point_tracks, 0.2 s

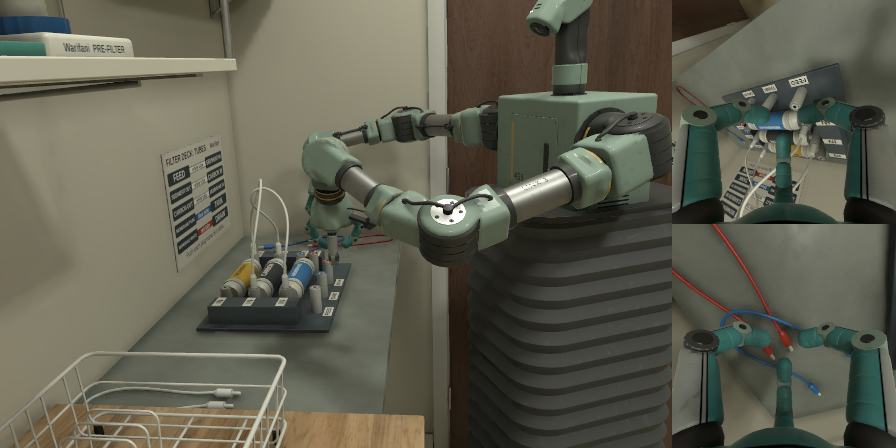R -29 -7 1765, 11 97 21, -86 20 -47, 32, tips 0 -24 133, 21 12 133, -21 12 133. L -1 58 1201, 7 75 65, -2 66 -75, 32, tips 0 24 133, 21 -13 132, -21 -13 133. Base. Camera 552, -6 -96 -27
0: (321.3, 183.0, 1.740)
1: (332.9, 219.3, 1.777)
2: (318.4, 222.6, 1.752)
3: (0.000, -0.024, 0.133)
4: (0.021, 0.012, 0.133)
5: (-0.021, 0.012, 0.133)
10: (330.3, 206.8, 1.122)
11: (334.4, 259.0, 1.181)
12: (335.0, 242.0, 1.221)
13: (0.000, 0.024, 0.133)
14: (0.021, -0.013, 0.132)
15: (-0.021, -0.013, 0.133)
base: (0.000, 0.000, 0.000)

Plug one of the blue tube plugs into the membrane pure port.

0: (321.0, 182.5, 1.738)
1: (332.3, 219.1, 1.773)
2: (317.1, 221.9, 1.752)
3: (0.000, -0.025, 0.132)
5: (-0.020, 0.012, 0.133)
10: (330.4, 206.8, 1.122)
11: (334.5, 259.0, 1.181)
12: (335.1, 242.0, 1.220)
14: (0.021, -0.012, 0.132)
15: (-0.021, -0.012, 0.133)
